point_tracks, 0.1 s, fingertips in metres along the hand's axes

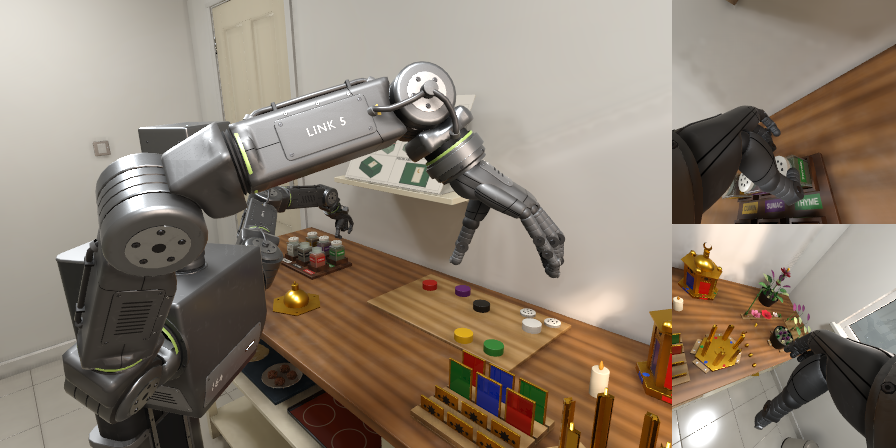R 189 40 500, 5 96 29, 95 4 -31, 81, tips 13 -10 103, 18 89 104, 3 90 105, -11 90 102, -24 88 86. L 33 46 1617, 4 96 29, -54 27 -80, 32, tips 13 -9 92, 13 -70 92, 5 -37 62, -8 -34 55, -18 -33 49. Base. Camera 1491, -5 -96 -29
0: (507.3, 152.9, 0.466)
1: (455.0, 255.7, 0.516)
2: (549.4, 261.6, 0.485)
3 thumb: (0.013, -0.010, 0.103)
4 index: (0.018, 0.089, 0.104)
5 middle: (0.003, 0.090, 0.105)
6 ring: (-0.011, 0.090, 0.102)
7 little: (-0.024, 0.088, 0.086)
10: (342.6, 204.0, 1.582)
11: (340.2, 237.7, 1.596)
12: (347.5, 233.6, 1.637)
13 thumb: (0.013, -0.009, 0.092)
14 index: (0.013, -0.070, 0.092)
15 middle: (0.005, -0.037, 0.062)
16 ring: (-0.008, -0.034, 0.055)
17 little: (-0.018, -0.033, 0.049)
base: (0.000, 0.000, 0.000)

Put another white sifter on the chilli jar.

0: (507.7, 152.9, 0.468)
1: (455.6, 255.5, 0.517)
2: (549.6, 261.3, 0.487)
10: (356.2, 207.8, 1.537)
11: (353.7, 242.4, 1.551)
12: (360.9, 238.0, 1.593)
13 thumb: (0.012, -0.008, 0.092)
14 index: (0.012, -0.070, 0.092)
16 ring: (-0.008, -0.034, 0.056)
17 little: (-0.017, -0.033, 0.050)
